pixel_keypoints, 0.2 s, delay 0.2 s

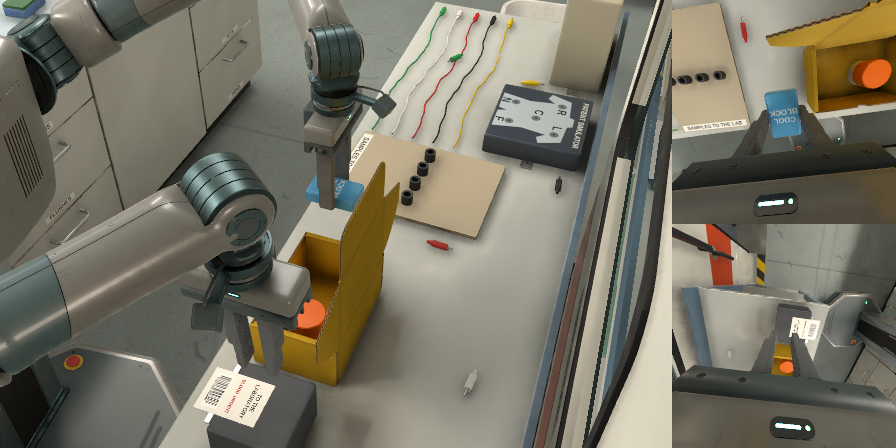R -87 154 872, 4 67 74, -93 -25 28, 26. L -3 -57 1255, 0 73 69, -37 64 -67, 54. Base. Camera 956, 0 -73 -69

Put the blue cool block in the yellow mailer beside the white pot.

R411605500441708500406690500 L482432432475543437493499436 B500500500
